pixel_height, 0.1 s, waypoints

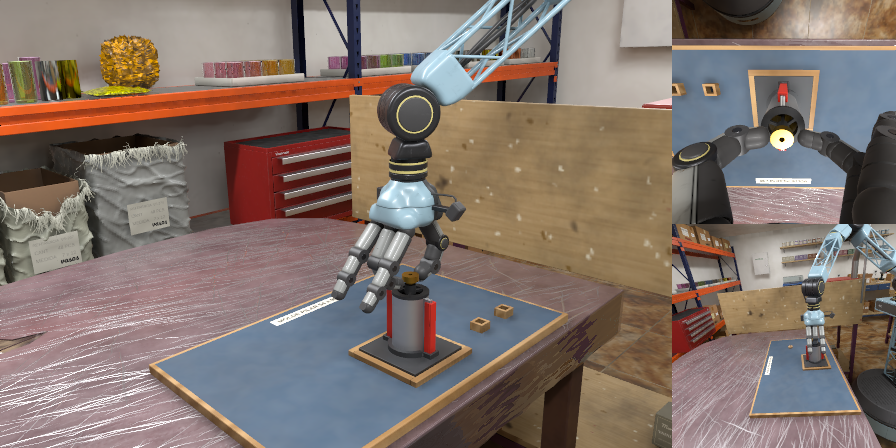R 108 372 901, 1 100 1, -76 1 -65, 34, tips 0 -30 158, 30 122 160, 0 27 160, -30 125 157. Base. Camera 523, -1 29 96, 100 3 0

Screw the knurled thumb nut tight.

R408281150500473500501t500500500i500503497m500499500r500499501 B500500500
